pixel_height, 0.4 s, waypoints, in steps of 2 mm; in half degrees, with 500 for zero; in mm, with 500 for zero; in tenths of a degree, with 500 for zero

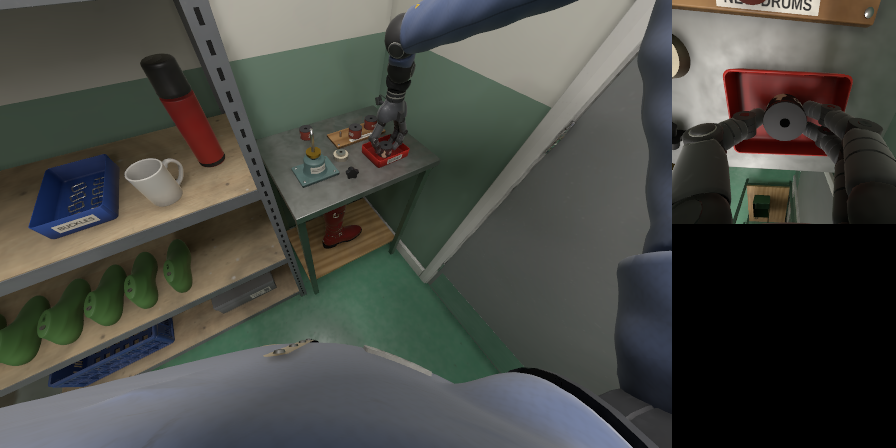R 190 537 750, 0 100 0, 87 0 49, 47, tips 0 -35 176, 15 33 178, -15 35 178. Base. Camera 1397, 0 82 58, 100 0 0

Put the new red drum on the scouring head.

R385136448500508499523t500488500i500512500m500511500 B500500500
